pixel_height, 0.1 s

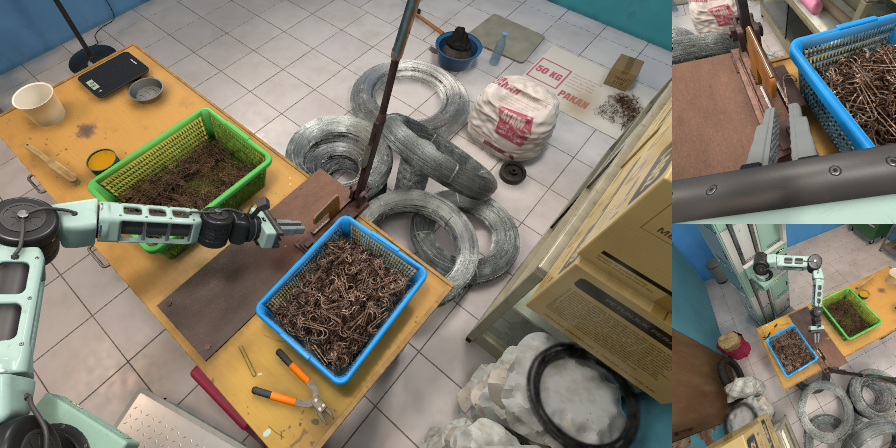R -109 895 521, 79 53 30, 49 -26 -83, 12. Camera 996, -1 86 51, 100 1 0

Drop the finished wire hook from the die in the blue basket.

R298229086498501501500
